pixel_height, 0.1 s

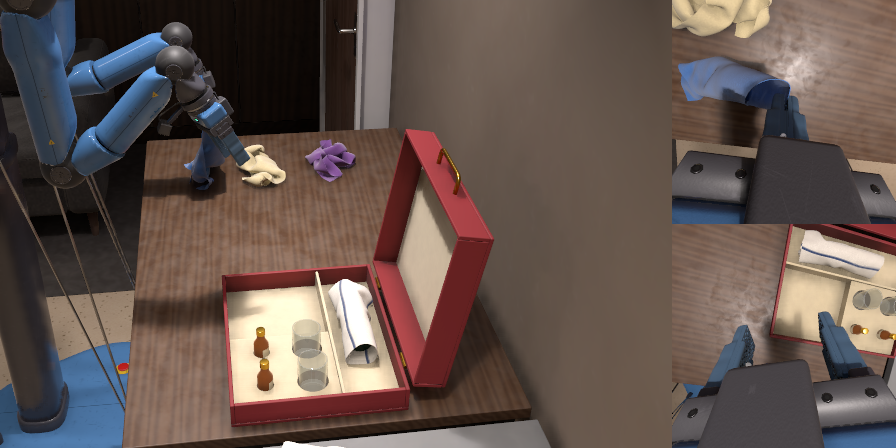R -199 817 1574, 47 88 5, 48 -20 -85, 68. L -312 932 1995, 29 96 2, 14 -2 -99, 2. Base. Camera 1172, 1 53 85, 100 -1 0

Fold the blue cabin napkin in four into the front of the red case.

R234153355 L215110271500509492498 B500500500
